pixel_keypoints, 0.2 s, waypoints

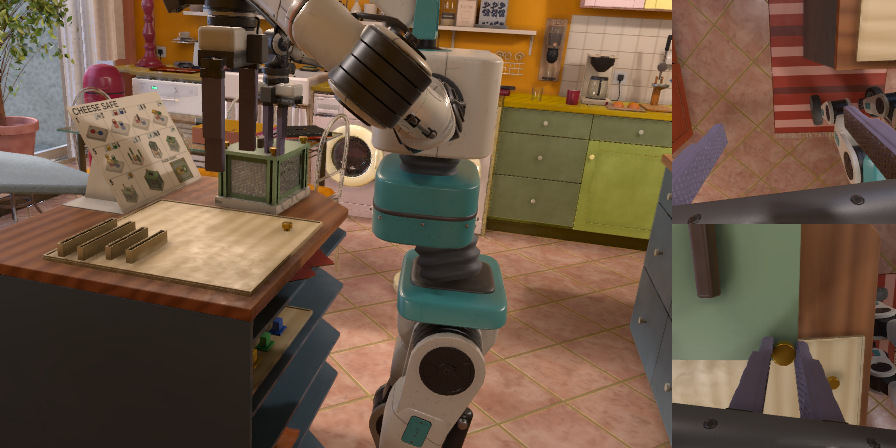R -155 -189 1560, -6 95 32, 88 20 -43, 24. L -144 -101 859, -5 95 32, 16 -31 94, 128. Base. Camera 1356, 5 -95 -32

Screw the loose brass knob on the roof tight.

R439315500429383504447389496 L396259500 B500500500
